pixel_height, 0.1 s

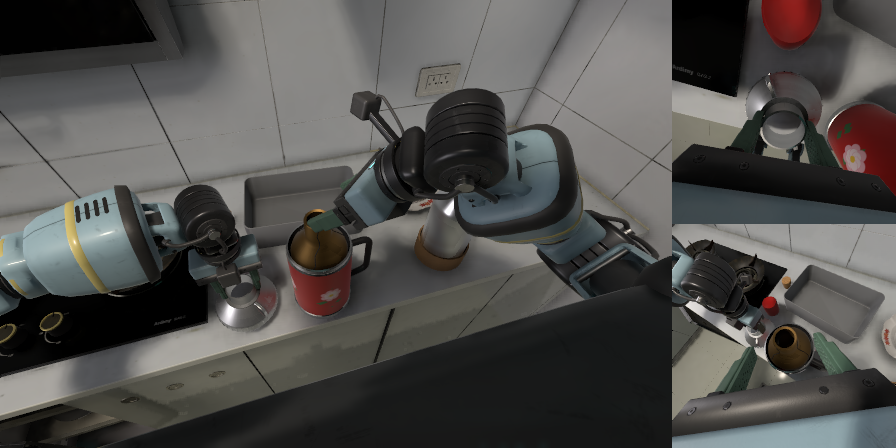R -3 308 304, -57 74 36, 52 -1 85, 80. L -191 524 286, 1 100 -1, 94 0 34, 54. Base. Head -16 49. Camera 610, 0 76 65, 100 0 0

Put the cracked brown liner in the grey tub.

R333203302 L242290068500500500490 B500500500
